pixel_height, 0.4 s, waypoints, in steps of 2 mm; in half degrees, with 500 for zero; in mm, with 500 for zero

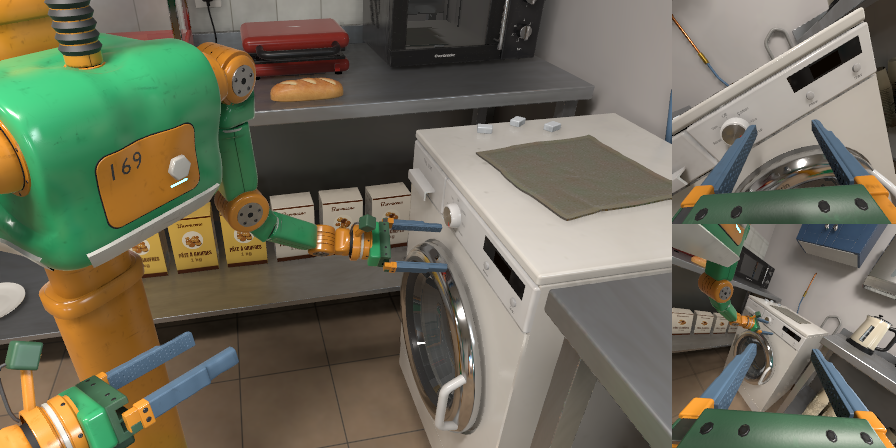R -149 418 400, 68 7 73, 70 -36 -62, 80. L 193 585 828, 99 10 4, -1 40 -92, 80. Camera 1346, -1 54 84, 100 1 0

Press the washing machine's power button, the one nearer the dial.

R202350464 L453277374498523506500
